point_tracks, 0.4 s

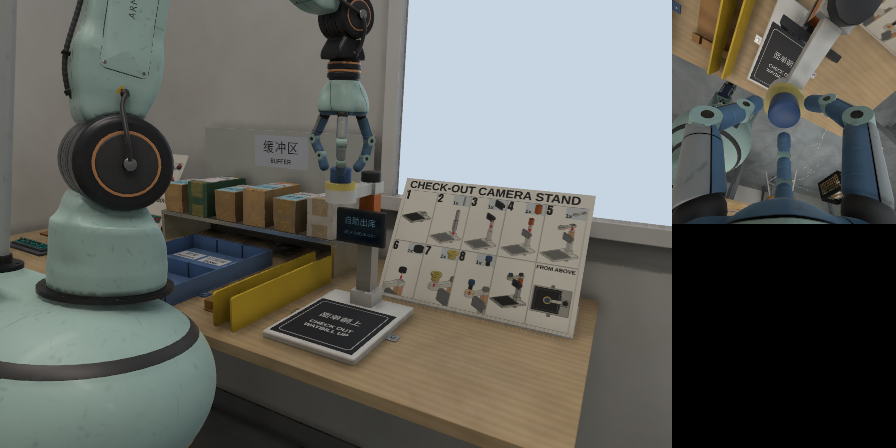R 10 -108 875, -3 97 24, 86 15 -50, 54, tips 0 -35 146, 30 17 146, -30 17 146. Base. Camera 420, 3 -97 -23
0: (342.4, 96.3, 0.846)
1: (323.2, 162.3, 0.893)
2: (357.9, 165.8, 0.857)
3: (0.000, -0.035, 0.146)
4: (0.030, 0.017, 0.146)
5: (-0.030, 0.017, 0.146)
base: (0.000, 0.000, 0.000)

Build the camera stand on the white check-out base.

0: (340.3, 53.8, 0.792)
1: (319.8, 126.5, 0.838)
2: (356.6, 128.5, 0.802)
5: (-0.030, 0.017, 0.147)
